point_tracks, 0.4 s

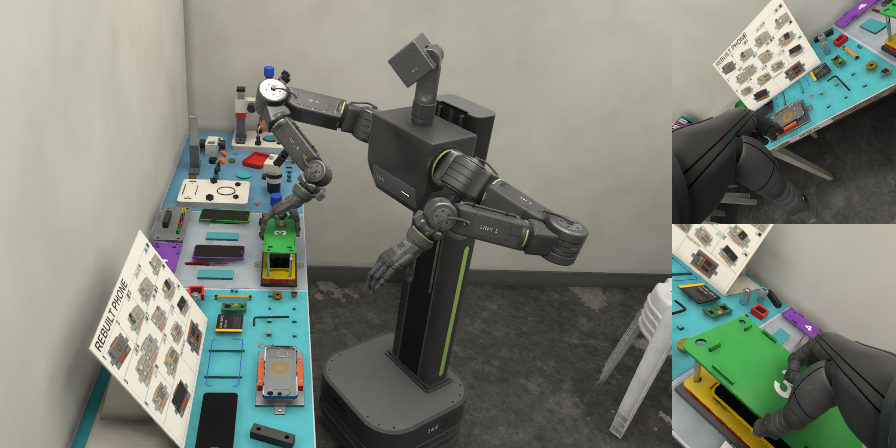R -154 27 1787, -7 95 29, -97 1 -26, 54, tips 13 -4 104, 17 29 61, 4 96 105, -10 93 101, -16 28 52. L 126 134 1447, -7 87 49, 94 -10 32, 81, tips 13 10 103, 18 -89 104, 3 -90 105, -11 -90 102, -24 -88 86. Base. Camera 1016, 7 -87 -48
0: (283.8, 192.3, 1.752)
1: (294.3, 232.3, 1.796)
2: (269.1, 232.6, 1.777)
3: (0.013, -0.004, 0.104)
4: (0.017, 0.029, 0.061)
5: (0.004, 0.096, 0.105)
6: (-0.010, 0.093, 0.101)
7: (-0.016, 0.028, 0.052)
10: (394.9, 236.3, 1.389)
11: (408.2, 277.7, 1.463)
12: (368.8, 283.2, 1.431)
13: (0.013, 0.010, 0.103)
14: (0.018, -0.089, 0.104)
15: (0.003, -0.090, 0.105)
16: (-0.011, -0.090, 0.102)
17: (-0.024, -0.088, 0.086)
base: (0.000, 0.000, 0.000)

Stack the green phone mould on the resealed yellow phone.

0: (283.8, 195.9, 1.757)
1: (291.6, 235.8, 1.800)
2: (271.4, 236.0, 1.784)
3: (0.010, 0.004, 0.104)
4: (0.017, 0.029, 0.060)
5: (0.004, 0.087, 0.107)
6: (-0.010, 0.085, 0.103)
10: (395.0, 236.3, 1.389)
11: (408.3, 277.7, 1.463)
12: (368.9, 283.3, 1.431)
